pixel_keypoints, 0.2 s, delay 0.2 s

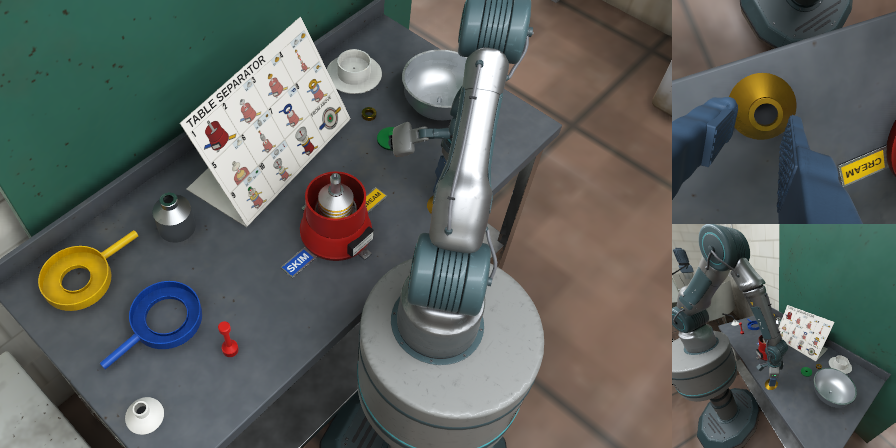R 244 -80 1733, -17 67 72, -96 5 -28, 40. Base. Camera 1442, 0 -57 -82

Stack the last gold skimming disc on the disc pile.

R617399504613454504589455504 B500500500
